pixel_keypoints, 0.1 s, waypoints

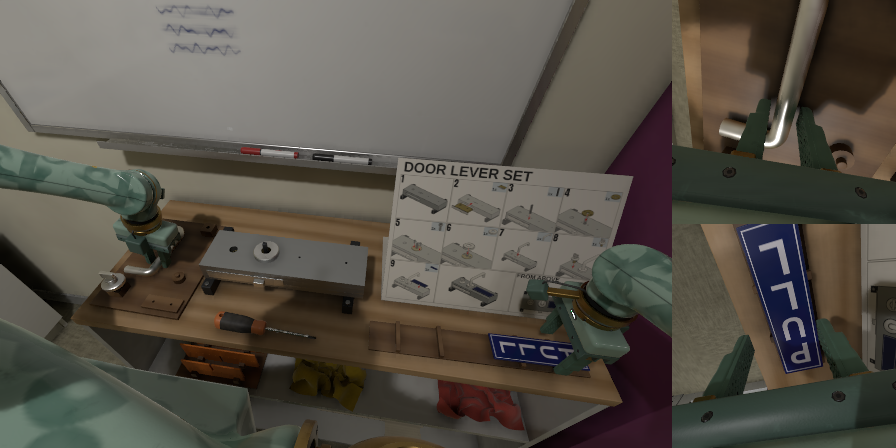R 385 217 542, 0 72 69, 15 -68 71, 63. L -410 83 715, -18 68 71, 97 26 0, 27. Base. Camera 584, 1 -72 -69

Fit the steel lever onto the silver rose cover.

R757629500726719500709650500 L310499500327554500318550500 B500500500
